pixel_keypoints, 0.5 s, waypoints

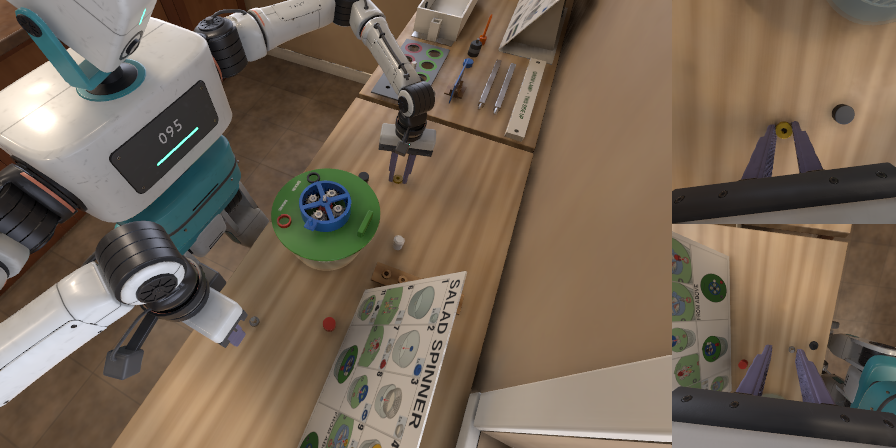R -178 169 533, 1 51 86, -88 -40 25, 40. L 173 -131 925, 1 51 86, -98 -16 11, 27. Base. Camera 745, -1 -51 -86

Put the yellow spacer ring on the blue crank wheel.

L569361436558411442565412445 B500500500
